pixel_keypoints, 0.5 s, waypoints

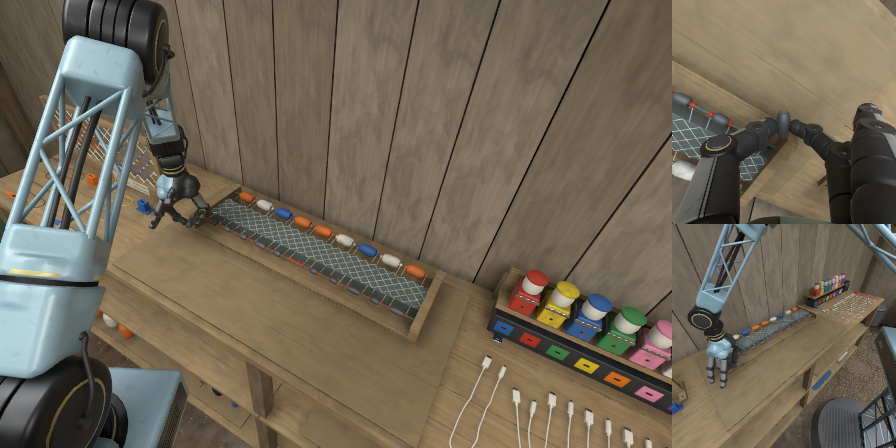R -464 -15 1147, -4 75 66, -100 -3 -3, 13, tips 0 -20 175, 30 103 173, 0 16 177, -30 99 174. Base. Camera 878, 7 -76 -65

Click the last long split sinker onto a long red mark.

R385460471394506476388508472t500508497i500505497m500489496r500497502 B500500500
